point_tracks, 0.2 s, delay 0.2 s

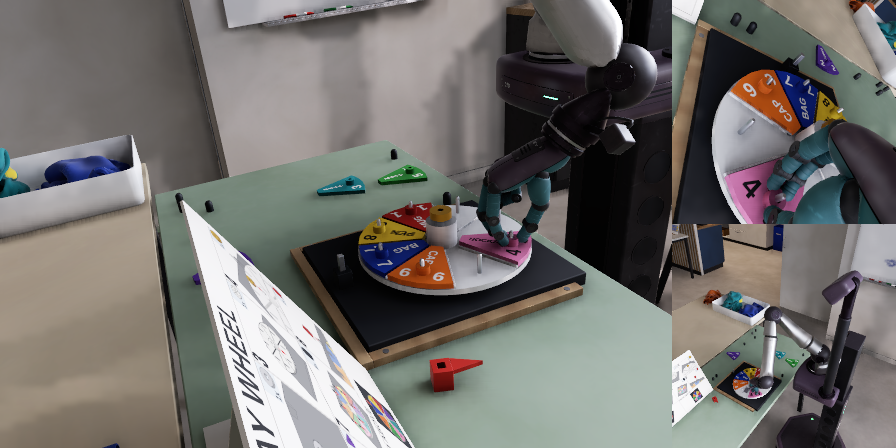R 243 14 759, 9 87 49, -99 2 15, 10, tips 15 33 124, 24 59 125, 7 58 126, -10 43 56, -22 41 50. Base. Camera 448, -12 -89 -45
0: (517.1, 152.3, 0.700)
1: (522.2, 232.7, 0.756)
2: (499.5, 233.1, 0.761)
3: (0.015, 0.033, 0.124)
4: (0.024, 0.059, 0.125)
5: (0.007, 0.058, 0.126)
6: (-0.010, 0.043, 0.056)
7: (-0.022, 0.041, 0.050)
base: (0.000, 0.000, 0.000)

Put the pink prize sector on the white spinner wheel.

0: (517.2, 152.0, 0.699)
1: (526.0, 232.4, 0.755)
2: (495.8, 232.9, 0.761)
3: (0.015, 0.027, 0.124)
4: (0.024, 0.065, 0.125)
5: (0.007, 0.064, 0.126)
7: (-0.021, 0.041, 0.051)
